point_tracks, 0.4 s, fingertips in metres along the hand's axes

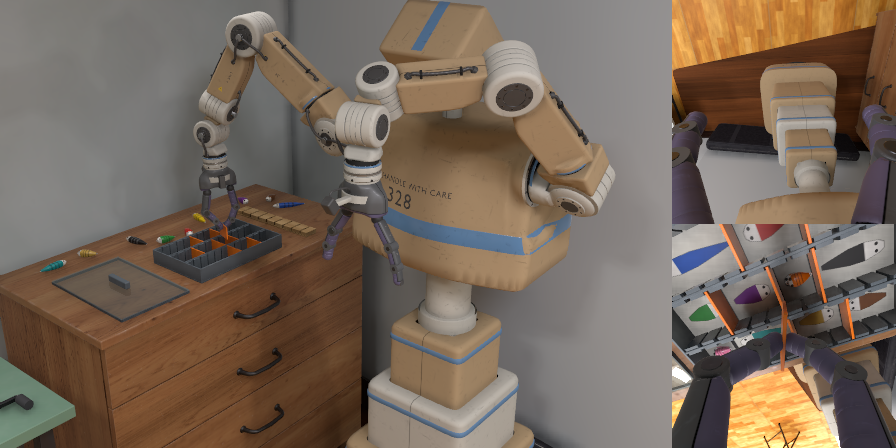R -282 0 2014, 7 94 33, 89 -21 41, 0, tips 0 -7 145, 0 6 146. L 43 66 1322, 1 93 38, -76 -24 61, 126, tips 0 75 146, 0 -74 147. Base. Camera 856, 0 -93 -38
0: (216.3, 176.9, 1.974)
1: (218.1, 223.9, 2.010)
2: (225.7, 222.2, 2.018)
3 thumb: (0.000, -0.007, 0.145)
4 index: (0.000, 0.006, 0.146)
10: (361.4, 194.3, 1.277)
11: (327.4, 251.4, 1.366)
12: (396.9, 275.7, 1.278)
13 thumb: (0.000, 0.075, 0.146)
14 index: (0.000, -0.074, 0.147)
base: (0.000, 0.000, 0.000)

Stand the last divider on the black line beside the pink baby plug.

0: (197.5, 192.0, 1.904)
1: (202.3, 240.7, 1.938)
2: (208.7, 237.9, 1.951)
3 thumb: (0.000, 0.006, 0.138)
4 index: (0.000, -0.015, 0.134)
10: (361.5, 194.4, 1.277)
11: (327.5, 251.4, 1.366)
12: (396.9, 275.8, 1.278)
